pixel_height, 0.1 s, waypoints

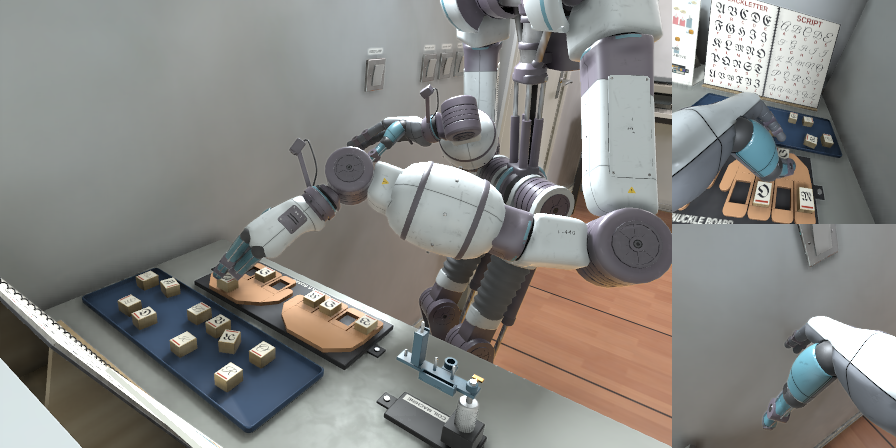R 77 329 1165, -80 58 -16, -20 0 98, 119, tips 21 -14 152, 30 130 154, 6 130 155. L -161 410 732, -65 73 23, 33 0 94, 21, tips 21 -29 153, 22 -87 155, 9 -54 92. Base. Camera 474, 2 41 91, 100 -4 0

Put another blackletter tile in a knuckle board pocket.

R360152145500500501500t500500500i500500500 L229263064499538496499t500500500i500500500m500500500 B500500500
